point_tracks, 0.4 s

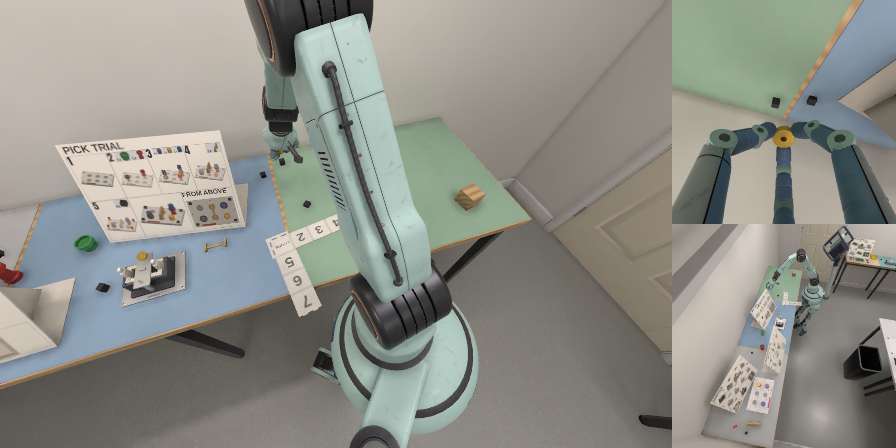R -181 -239 810, -22 12 97, -97 7 -23, 20, tips 0 -19 146, 16 9 146, -16 9 146. Base. Head -63 57. Camera 708, 0 -54 -84
0: (279.1, 131.0, 0.694)
1: (285.3, 148.6, 0.815)
2: (272.4, 148.7, 0.805)
3: (0.000, -0.019, 0.146)
4: (0.016, 0.009, 0.146)
5: (-0.016, 0.009, 0.146)
base: (0.000, 0.000, 0.000)
head: (-1.098, 1.000)

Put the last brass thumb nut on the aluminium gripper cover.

0: (248.1, 139.8, 0.618)
1: (252.1, 155.9, 0.735)
2: (244.5, 160.2, 0.726)
3: (0.000, -0.013, 0.144)
4: (0.008, 0.004, 0.143)
5: (-0.008, 0.005, 0.143)
head: (-1.096, 1.000)
